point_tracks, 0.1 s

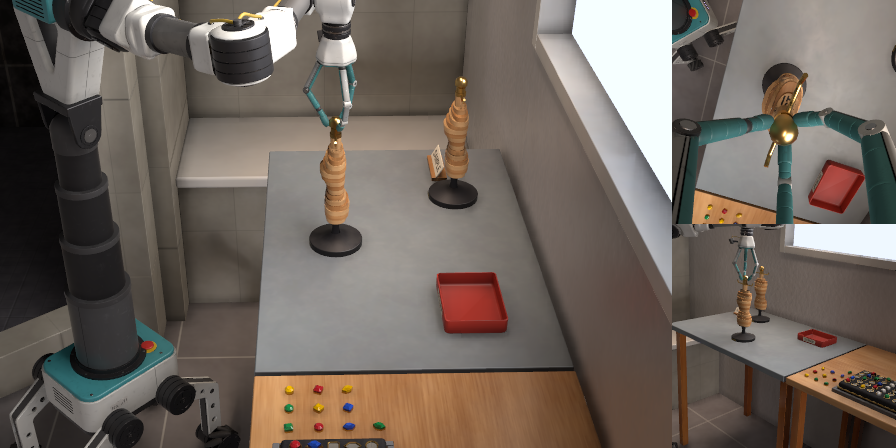R 0 -219 2133, -1 84 55, 99 8 -12, 24, tips 0 -18 198, 17 7 199, -15 10 198. Base. Camera 1285, 0 -84 -54
0: (335.1, 70.9, 2.068)
1: (324.9, 121.2, 2.136)
2: (344.7, 122.6, 2.131)
3: (0.000, -0.018, 0.198)
4: (0.017, 0.007, 0.199)
5: (-0.015, 0.010, 0.198)
base: (0.000, 0.000, 0.000)

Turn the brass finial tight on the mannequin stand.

0: (335.5, 71.1, 2.068)
1: (328.6, 121.4, 2.136)
2: (341.7, 122.7, 2.131)
3: (0.000, 0.001, 0.191)
4: (-0.016, -0.001, 0.186)
5: (0.009, -0.013, 0.185)
